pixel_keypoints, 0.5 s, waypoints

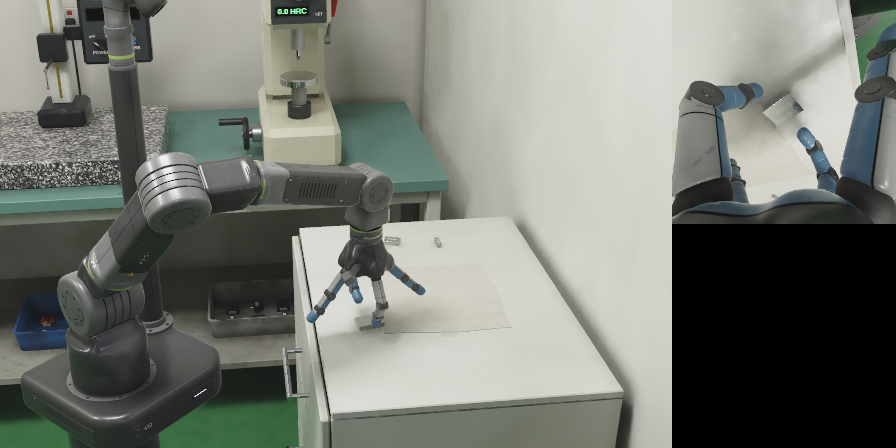R 57 161 1753, 1 90 44, -39 -40 83, 61, tips 0 -42 144, 110 0 133, 0 35 136, -114 0 129. Camera 947, -1 -90 -43

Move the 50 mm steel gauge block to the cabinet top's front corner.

R530540506537637508522611503t500509491i504500496m500497497r500500500
